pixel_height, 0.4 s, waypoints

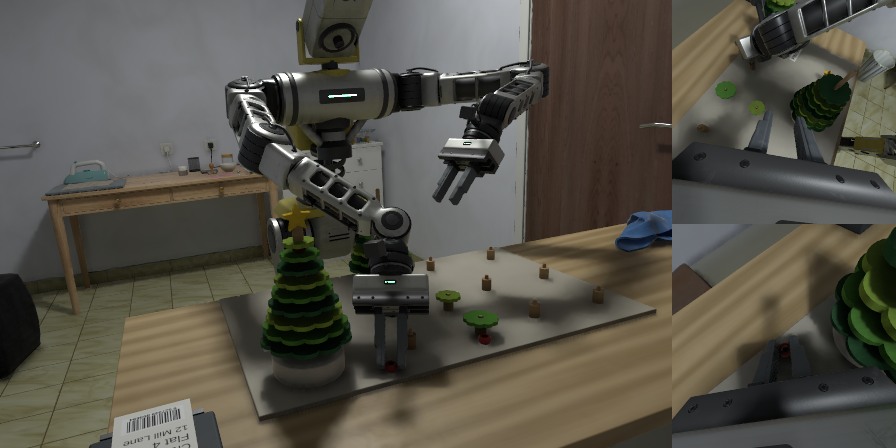R 55 352 611, -10 71 -70, -99 0 14, 17. L 199 181 895, -57 71 -42, -60 0 80, 30. Base. Camera 377, -2 24 97, 100 6 0

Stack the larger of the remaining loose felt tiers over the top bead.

R390339054500498500494 L449205182500492500532
